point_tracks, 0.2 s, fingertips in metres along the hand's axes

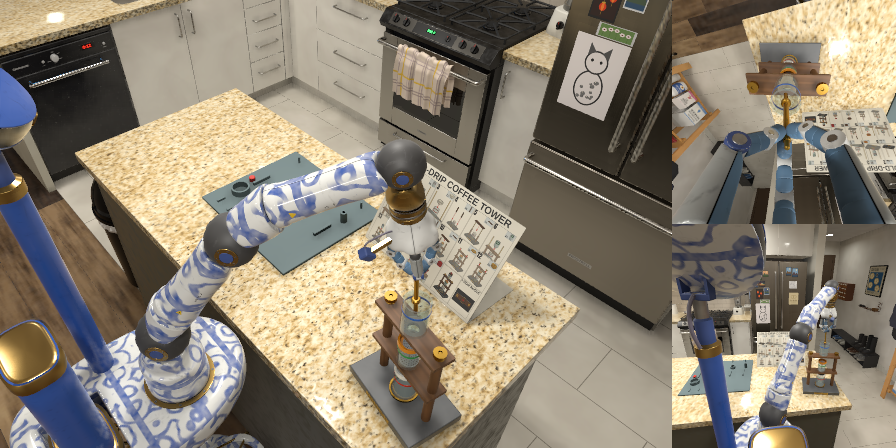R 147 84 965, 20 68 70, -2 -71 70, 3, tips 0 -6 146, 10 6 146, -9 6 146. Base. Camera 1163, 0 -73 -68
0: (409.4, 224.1, 0.881)
1: (416.9, 274.5, 0.957)
2: (415.2, 264.5, 0.973)
3 thumb: (0.000, -0.006, 0.146)
4 index: (0.010, 0.006, 0.146)
5 middle: (-0.009, 0.006, 0.146)
base: (0.000, 0.000, 0.000)

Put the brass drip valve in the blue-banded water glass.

0: (415.7, 234.5, 0.896)
1: (419.0, 283.0, 0.974)
2: (417.5, 274.4, 0.988)
3 thumb: (0.001, 0.001, 0.142)
4 index: (-0.006, -0.001, 0.136)
5 middle: (0.005, 0.001, 0.139)
